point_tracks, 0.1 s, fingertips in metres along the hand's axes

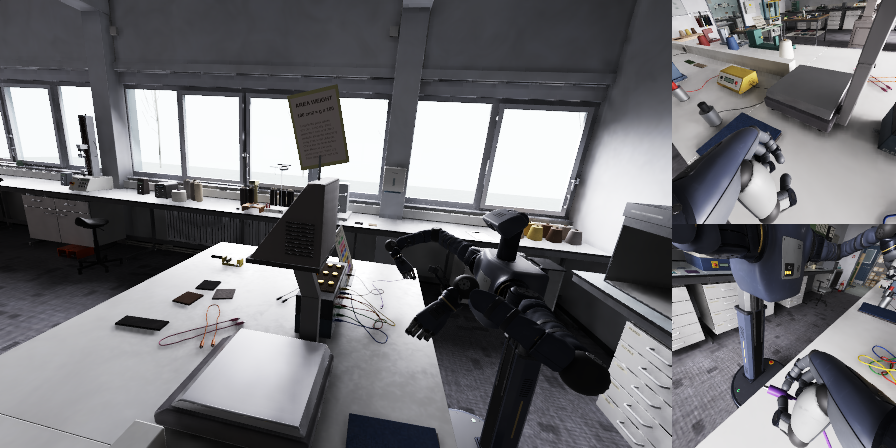R 433 313 1585, 40 86 31, 22 23 -95, 1, tips 18 34 106, 18 57 108, 6 44 64, -10 42 57, -22 41 52. L 245 344 905, -32 73 61, 74 -21 64, 7, tips 17 -32 107, 18 -63 108, 6 -44 74, -10 -40 66, -22 -39 59. Base. Camera 761, 7 -97 -25
0: (404.7, 260.8, 1.548)
1: (410.6, 277.5, 1.595)
2: (412.5, 279.0, 1.575)
3 thumb: (0.018, 0.034, 0.106)
4 index: (0.018, 0.057, 0.108)
5 middle: (0.006, 0.044, 0.064)
6 ring: (-0.010, 0.042, 0.057)
7 little: (-0.022, 0.041, 0.052)
10: (430.4, 309.4, 0.832)
11: (413.2, 327.7, 0.914)
12: (408.5, 331.4, 0.896)
13 thumb: (0.017, -0.032, 0.107)
14 index: (0.018, -0.063, 0.108)
15 middle: (0.006, -0.044, 0.074)
16 ring: (-0.010, -0.040, 0.066)
17 little: (-0.022, -0.039, 0.059)
base: (0.000, 0.000, 0.000)

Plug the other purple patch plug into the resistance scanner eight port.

0: (401.7, 261.4, 1.519)
1: (406.3, 277.3, 1.578)
2: (408.8, 278.6, 1.561)
3 thumb: (0.018, 0.039, 0.104)
4 index: (0.019, 0.052, 0.105)
7 little: (-0.021, 0.041, 0.052)
10: (430.4, 309.7, 0.832)
11: (413.1, 327.9, 0.913)
12: (408.5, 331.6, 0.896)
13 thumb: (0.017, -0.031, 0.107)
15 middle: (0.006, -0.044, 0.075)
16 ring: (-0.010, -0.040, 0.067)
17 little: (-0.021, -0.039, 0.059)
